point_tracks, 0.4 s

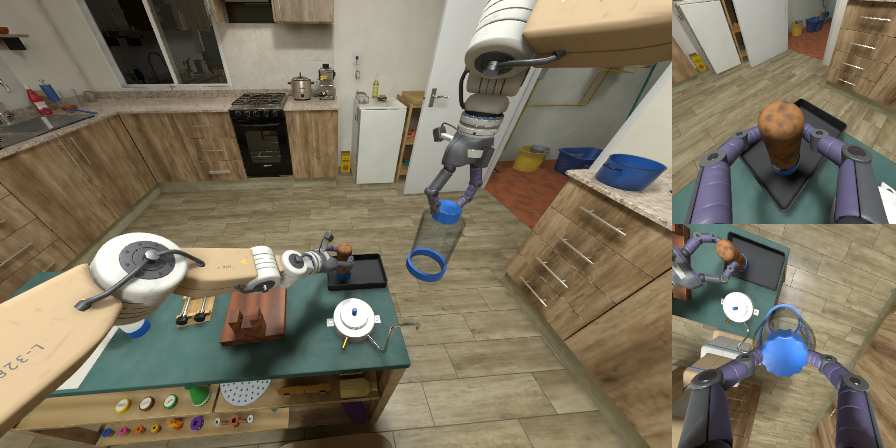R 232 -37 464, 0 77 63, 94 -22 26, 44, tips 0 -30 145, 0 30 146. L 24 96 705, 56 -3 83, 76 42 -50, 39, tips 0 26 145, 0 -30 146. Base. Camera 651, 0 -77 -64
0: (468.5, 147.8, 0.388)
1: (434.1, 208.0, 0.456)
2: (459.1, 202.0, 0.472)
3: (0.000, -0.030, 0.145)
4: (0.000, 0.030, 0.146)
10: (318.9, 259.9, 0.606)
11: (350.1, 258.3, 0.690)
12: (335.5, 249.1, 0.720)
13: (0.000, 0.026, 0.145)
14: (0.000, -0.030, 0.146)
base: (0.000, 0.000, 0.000)

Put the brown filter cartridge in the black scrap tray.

0: (468.7, 147.4, 0.387)
1: (437.3, 207.0, 0.457)
2: (456.4, 202.4, 0.470)
3: (0.000, 0.008, 0.127)
4: (0.000, -0.025, 0.113)
10: (319.2, 264.6, 0.618)
11: (348.0, 261.2, 0.706)
12: (337.2, 254.3, 0.728)
13: (0.000, -0.011, 0.125)
14: (0.000, 0.025, 0.113)
